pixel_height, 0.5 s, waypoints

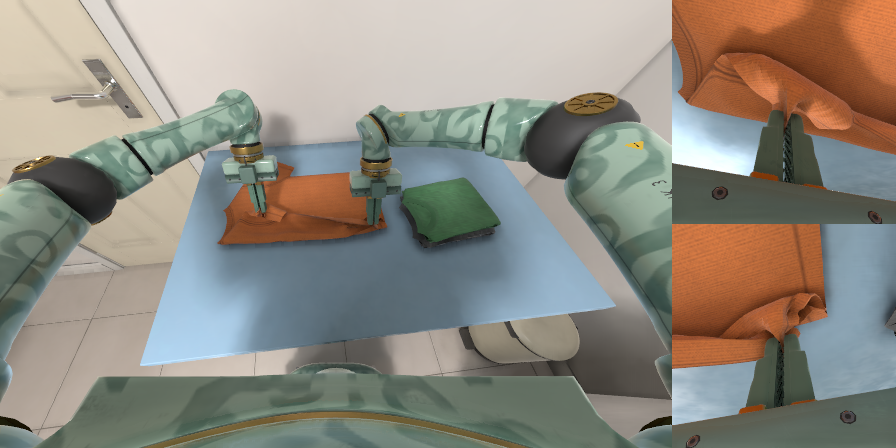R 93 461 326, 4 91 -41, 100 -1 8, 3. L -190 444 351, 4 90 -43, 100 1 10, 4. Base. Head 0 56. Camera 507, 0 83 56, 100 0 0

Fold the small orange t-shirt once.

R371218038495500499497 L262208040495500500499 B500500500 E501500
